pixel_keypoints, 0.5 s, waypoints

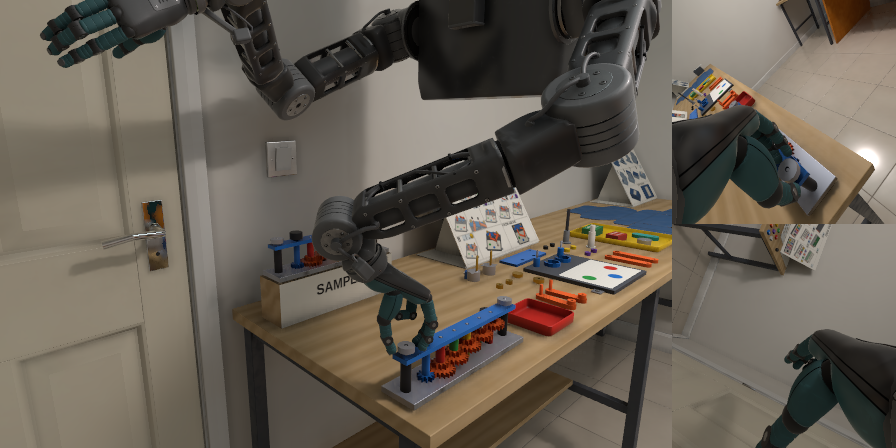R -324 -229 626, -86 40 32, -16 37 -91, 96, tips 15 -12 123, 21 106 124, 4 106 125, -13 107 122. L 110 188 737, 1 97 24, -94 10 -33, 34, tips 15 -22 124, 24 -72 125, 6 -71 125, -10 -40 65. Base. Camera 451, -2 -97 -23

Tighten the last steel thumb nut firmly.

R326173500 L570566500553680493583667505t500500500i500500500m500500500r500500501 B500500500
